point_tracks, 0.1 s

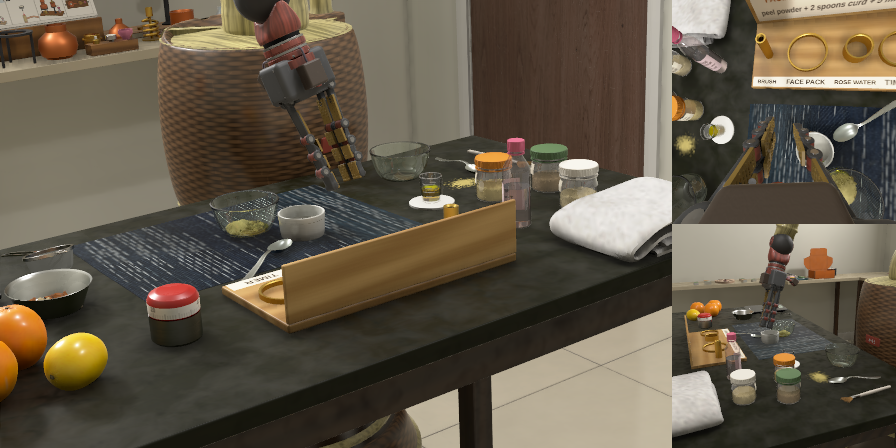R 4 -77 1636, 40 91 14, -74 41 -54, 29. Camera 540, -6 -95 -32
0: (305.0, 94.6, 1.619)
1: (350.4, 163.9, 1.649)
2: (325.4, 177.0, 1.623)

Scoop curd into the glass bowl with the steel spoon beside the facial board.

0: (292.9, 98.8, 1.588)
1: (334.0, 173.3, 1.614)
2: (303.2, 184.5, 1.599)
